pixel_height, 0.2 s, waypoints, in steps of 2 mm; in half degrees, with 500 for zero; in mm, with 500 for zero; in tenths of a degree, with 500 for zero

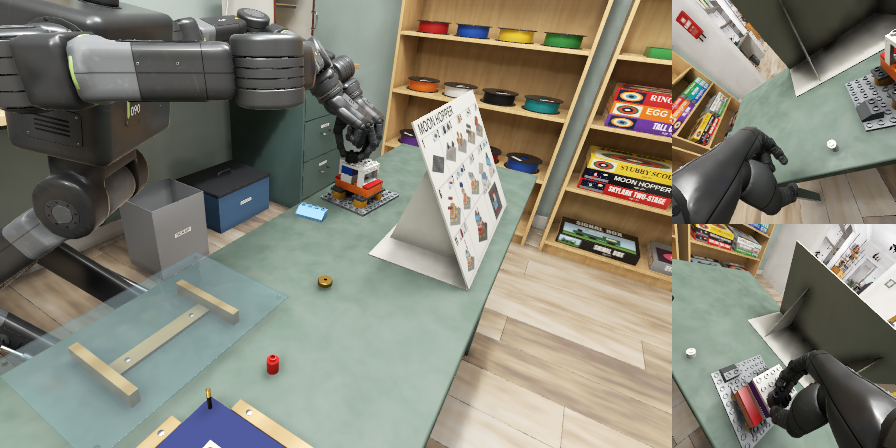R 61 293 871, 2 100 5, 99 -1 -16, 24, tips 15 27 124, 24 65 125, 7 66 125, -10 43 56, -22 42 50. L 118 352 1127, 0 100 0, -97 0 24, 17, tips 15 -25 124, 15 -69 125, 6 -44 74, -10 -40 66, -21 -39 60. Base. Camera 1173, 4 49 87, 100 -8 0

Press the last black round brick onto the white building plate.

R351156435500500500485t502524492i497487496m500491497r500499500l501499501 L366144410500500500501t500500500i500500500m500500500r500500500l500500499
